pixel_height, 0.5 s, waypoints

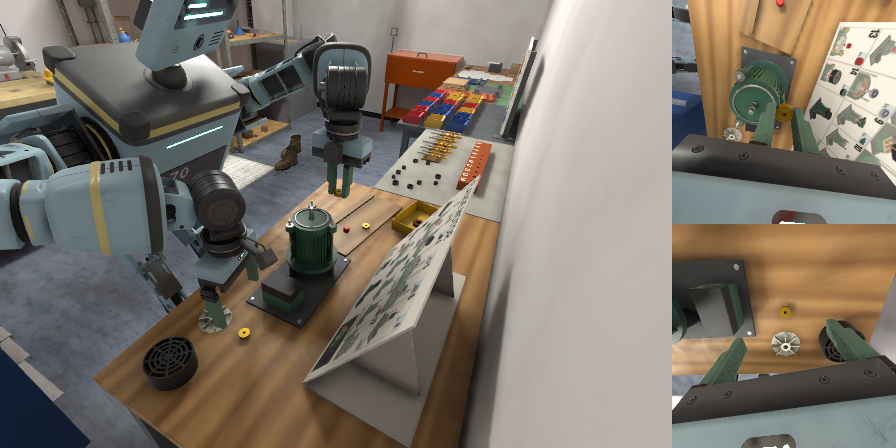R -164 461 406, 1 100 1, -28 1 -96, 106. L 19 346 611, -1 100 -1, 87 1 -48, 22. Base. Camera 579, 2 58 81, 100 -4 0

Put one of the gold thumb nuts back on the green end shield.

R242324038499515500500 L332211196499498500494 B500500500
